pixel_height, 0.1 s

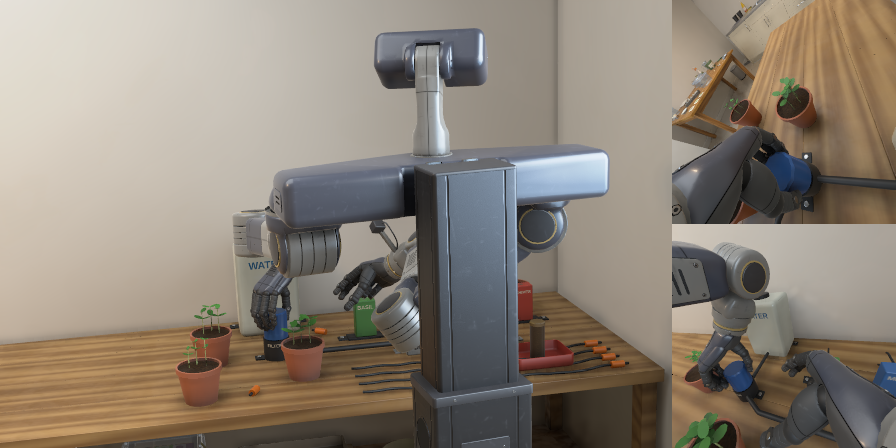R -11 615 2023, -71 69 -13, -18 0 98, 87, tips 15 -4 124, 24 98 125, 6 97 125, -10 40 66, -21 39 60. L -174 665 2052, 7 100 5, 77 -9 64, 48, tips 16 -15 125, 21 -78 126, 4 -79 126, -13 -73 122, -28 -76 109. Base. Camera 754, -1 21 98, 100 5 0

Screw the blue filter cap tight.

R344298139t500500500i500500500m500500500r500500500l500500500 L273318089501533500484t503456484i499524494m501515496r500501500l500501500 B500500500
